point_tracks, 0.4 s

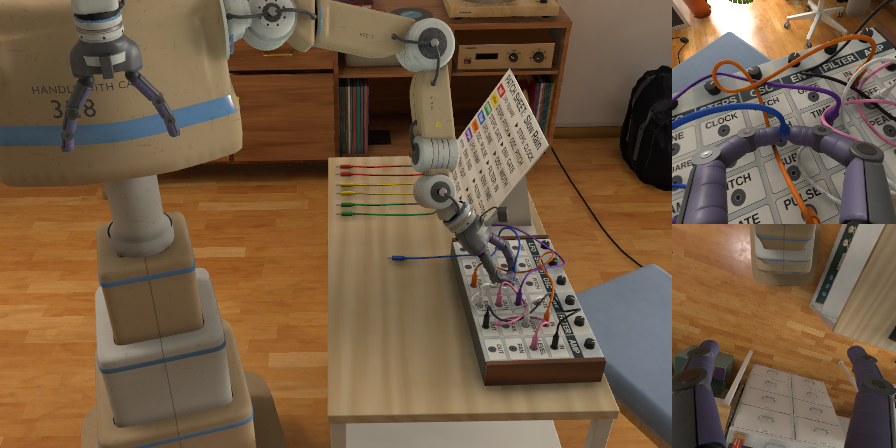R -307 -127 1066, 1 82 57, 96 -17 23, 126, tips 0 -74 146, 0 74 147. L 349 100 1461, 70 69 21, -31 55 -77, 5, tips 0 11 130, 0 -10 131. Base. Camera 1732, -2 -82 -57
0: (104.3, 54.0, 0.998)
1: (66.9, 141.5, 1.050)
2: (171.8, 126.8, 1.082)
3: (0.000, -0.074, 0.146)
4: (0.000, 0.074, 0.147)
10: (473.2, 232.2, 1.436)
11: (512.6, 278.0, 1.451)
12: (514.2, 270.3, 1.471)
13: (0.000, 0.011, 0.130)
14: (0.000, -0.010, 0.131)
base: (0.000, 0.000, 0.000)

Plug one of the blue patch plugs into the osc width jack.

0: (104.3, 54.0, 0.998)
1: (67.0, 141.5, 1.049)
2: (171.8, 126.7, 1.082)
10: (472.3, 233.8, 1.444)
11: (511.8, 278.4, 1.462)
12: (513.1, 272.2, 1.477)
13: (0.000, 0.000, 0.124)
14: (0.000, 0.007, 0.121)
